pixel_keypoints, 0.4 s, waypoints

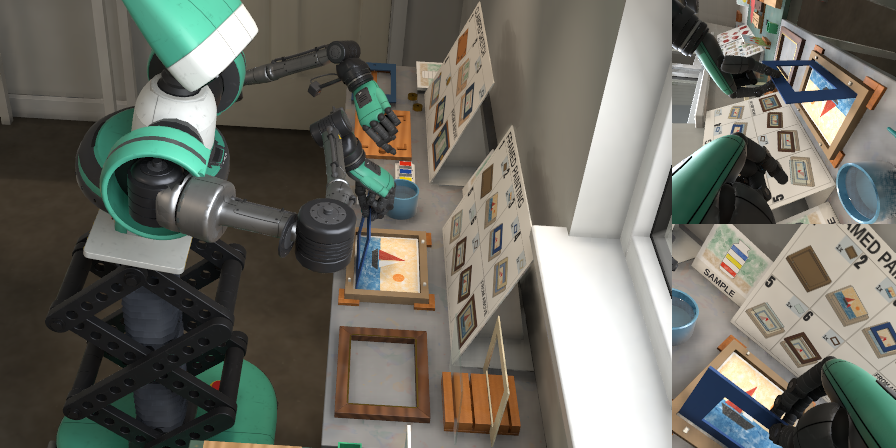R 68 -25 1949, -13 79 60, 99 10 8, 0, tips 15 41 125, 23 54 125, 6 53 125, -10 43 56, -22 42 51. L 121 -179 2099, 61 64 46, 4 -61 79, 26, tips 15 -18 124, 15 -75 125, 6 -43 74, -10 -40 66, -22 -39 60. Base. Camera 1316, 4 -79 -61

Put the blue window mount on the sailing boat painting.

R556415503532482502541486503t500516494i498492497m499490495r500499500l500500500 L521320500554368501554386499t500501500i500499500m500500500r500500500l500500500 B500500500
